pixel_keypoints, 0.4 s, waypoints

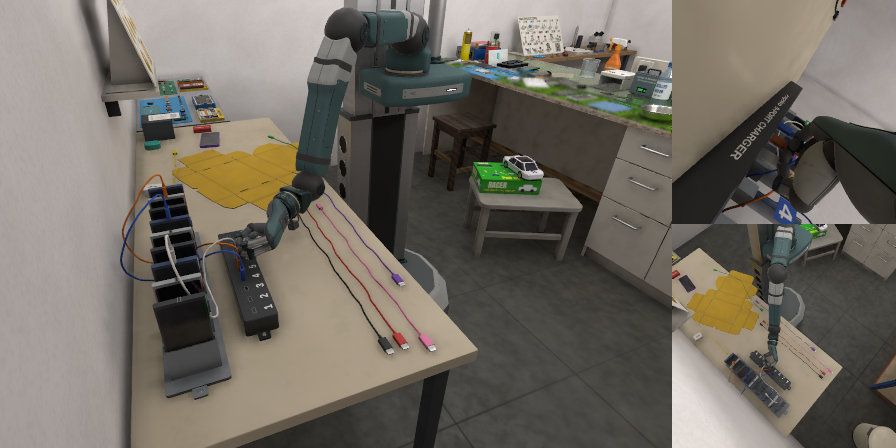R -214 50 861, -92 35 -17, 33 48 -81, 0, tips 16 40 106, 20 54 109, 6 44 66. Base. Camera 556, 0 -86 -51

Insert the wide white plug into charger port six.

R450504500396530504397540497t502491500i498510498m500500507
